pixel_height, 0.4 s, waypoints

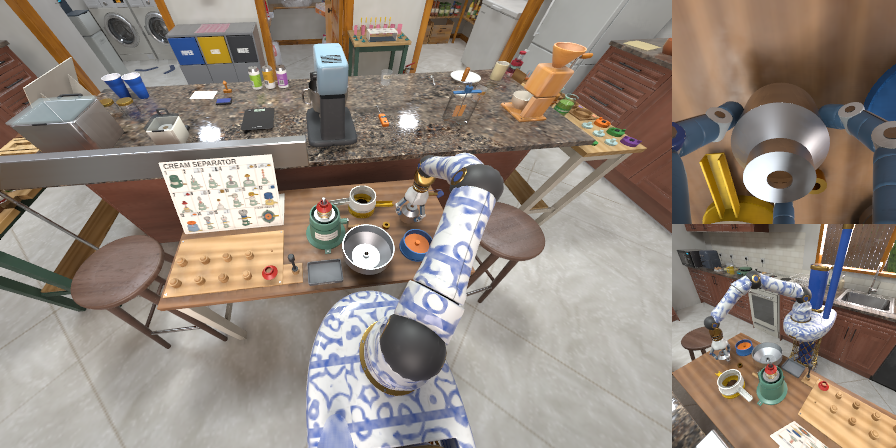R 320 760 613, 0 100 -1, -50 -1 -87, 67, tips 0 -45 146, 34 20 146, -35 20 146. Base. Head -6 54. Camera 800, 0 81 59, 100 0 0

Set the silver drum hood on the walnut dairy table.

R408212035500499501485t500515497i479488493m522488493 B500500500
